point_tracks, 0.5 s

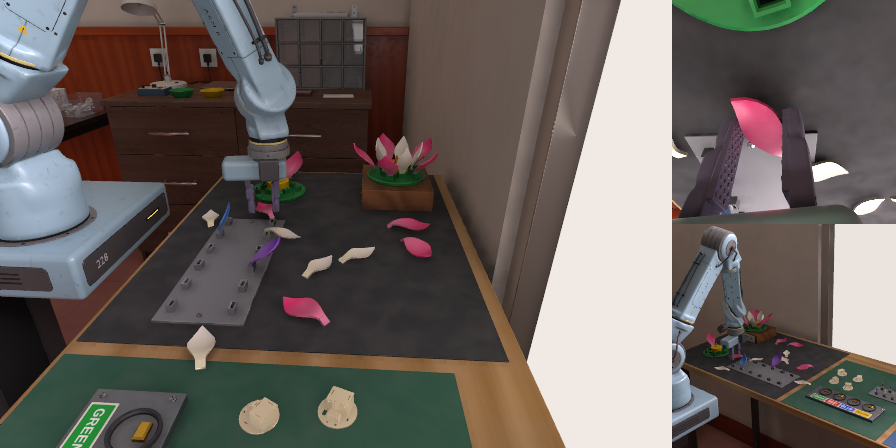R -113 -35 757, 0 90 44, 99 -5 10, 30. Camera 324, 0 -90 -44
0: (266.9, 137.0, 0.704)
1: (257.2, 204.1, 0.755)
2: (285.6, 203.0, 0.759)

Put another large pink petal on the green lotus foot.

0: (315.7, 133.3, 0.718)
1: (301.6, 198.6, 0.769)
2: (325.0, 196.3, 0.783)
